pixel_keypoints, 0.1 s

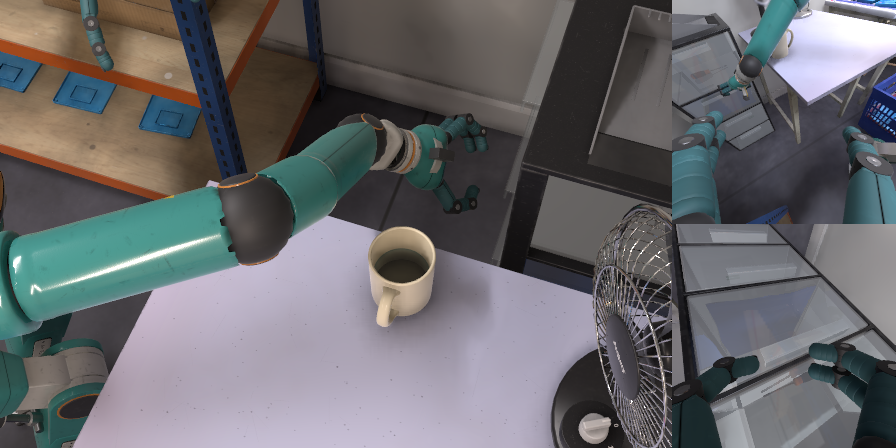R 210 -80 1393, 76 12 63, 9 -99 8, 48, tips 0 -33 130, 12 32 130, -12 32 130. L -249 -264 1258, 62 77 16, -76 64 -10, 126, tips 0 75 145, 12 -74 147, -12 -74 147. Camera 1841, -5 -49 -87

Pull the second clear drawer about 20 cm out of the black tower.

R596416508652466507655399507t500500501i500500500m500500500 L253116500
